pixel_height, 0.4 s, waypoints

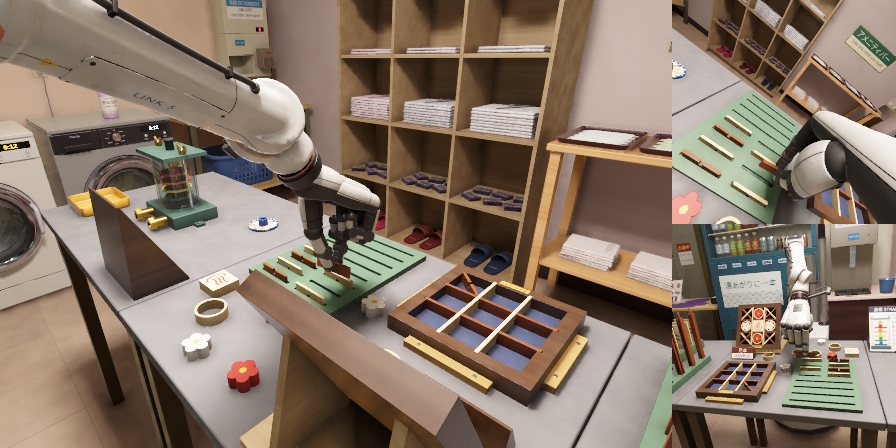R -10 336 615, 1 100 1, 71 -1 71, 0, tips 21 56 176, 24 77 178, 9 62 91, -14 59 81, -31 59 73. Base. Camera 416, -1 40 92, 100 2 0

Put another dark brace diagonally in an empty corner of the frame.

R362263084503475500500t501509497i501491497m500502498r500501499l500500500 B500500500
